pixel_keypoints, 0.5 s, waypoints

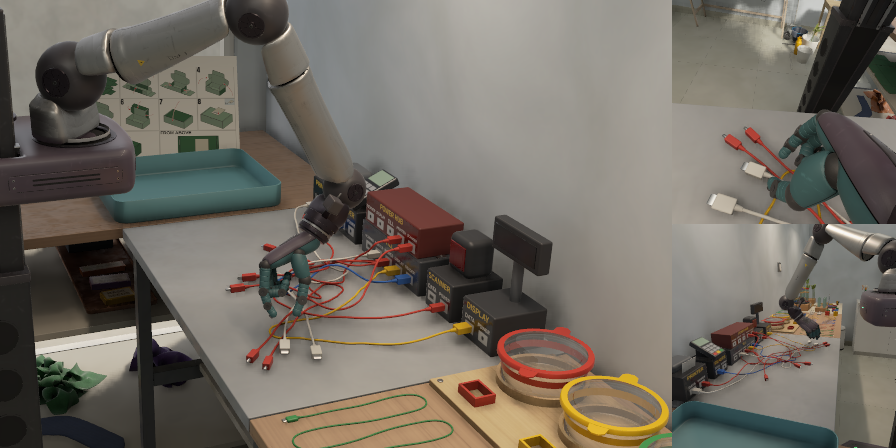R -88 146 1669, 5 100 -7, -100 4 -7, 14, tips 15 26 124, 15 67 125, 6 43 74, -10 40 66, -21 39 59. Base. Camera 799, 4 -93 -36

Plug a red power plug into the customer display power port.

R438534477433642476417637483t500500500i500500500m500500500r500500500l501500500 B500500500
